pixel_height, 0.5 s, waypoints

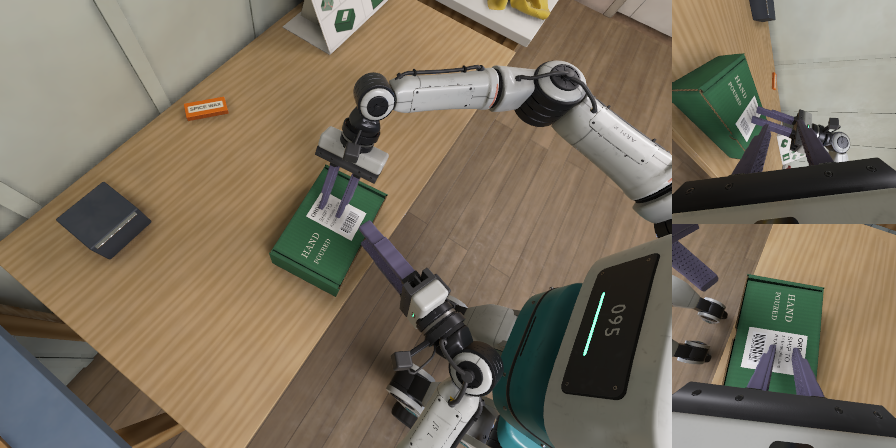R 48 647 315, -20 91 -35, -89 -2 45, 30. L 107 541 205, -52 21 82, -22 -97 11, 50. Base. Camera 743, 8 92 39, 100 -9 0

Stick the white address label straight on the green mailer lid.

R338209101500500500501 L368236202500500500500 B501500500
